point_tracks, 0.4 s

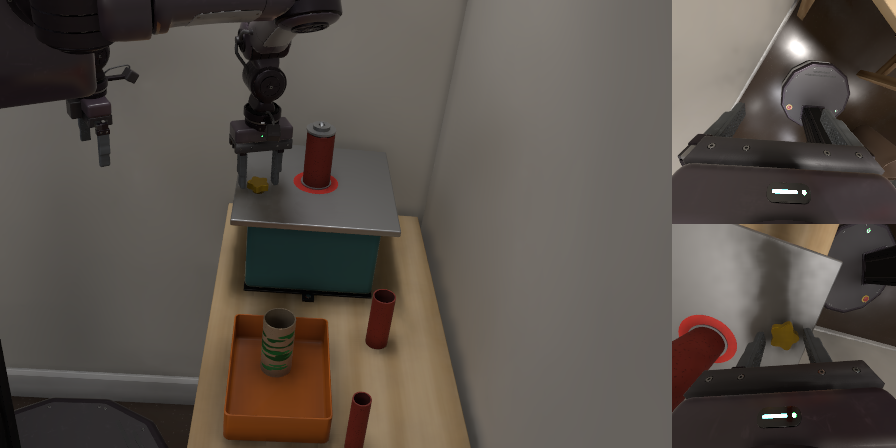R -151 -87 1424, -11 83 54, -92 13 -37, 55. L -499 -159 1509, -11 83 54, 55 51 -66, 110. Base. Camera 939, 11 -83 -55
0: (260.9, 122.5, 1.358)
1: (275.9, 176.4, 1.438)
2: (239.2, 180.3, 1.410)
10: (89.3, 92.4, 1.444)
11: (104.3, 160.5, 1.466)
12: (83.5, 133.0, 1.552)
base: (0.000, 0.000, 0.000)

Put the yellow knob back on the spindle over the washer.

0: (260.3, 128.0, 1.365)
1: (274.9, 181.3, 1.443)
2: (239.4, 185.3, 1.416)
10: (89.2, 92.4, 1.443)
11: (104.3, 160.5, 1.466)
12: (83.5, 133.0, 1.552)
